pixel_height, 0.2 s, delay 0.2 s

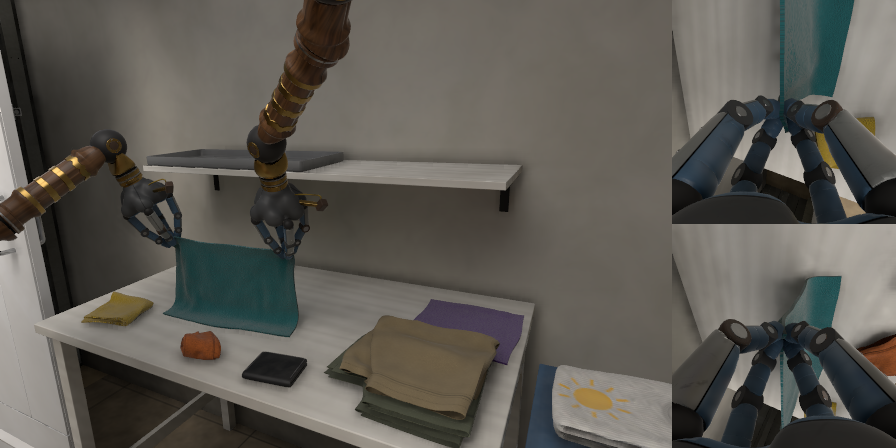R -131 332 1047, 5 94 35, -91 19 -38, 4, tips 0 -13 180, 10 2 181, 0 11 183, -11 -4 181. L -464 332 1181, 34 91 23, 37 10 -92, 2, tips 0 10 180, 12 -4 180, 1 -12 180, -11 3 182. Base. Camera 545, -1 25 97, 100 3 0

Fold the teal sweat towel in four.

R291254192501501497496t500517490i472498482m501469481r528504481 L176242192502499500498t500481488i473503483m499527483r530498481 B500500500
